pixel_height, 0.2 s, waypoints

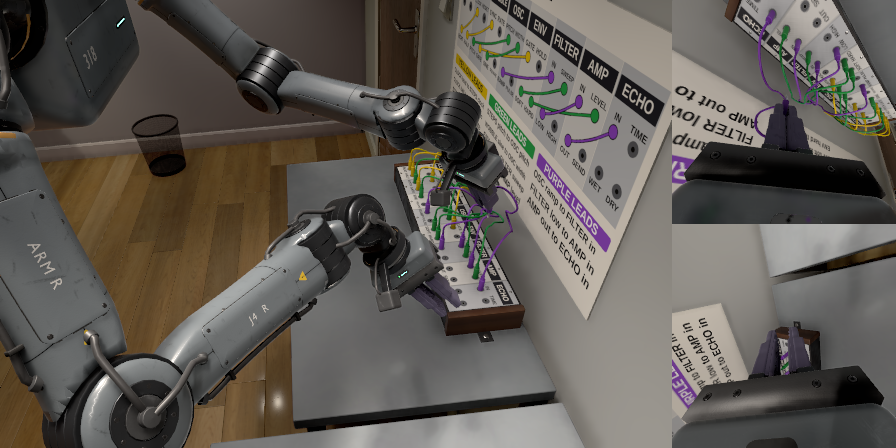R 138 567 500, 66 75 -4, -75 65 -8, 16. L 242 520 696, 43 87 25, -60 7 80, 5. Base. Camera 729, -3 63 78, 100 5 0

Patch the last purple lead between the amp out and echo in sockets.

R437315163472470497500 L471205204500498500495 B500500500
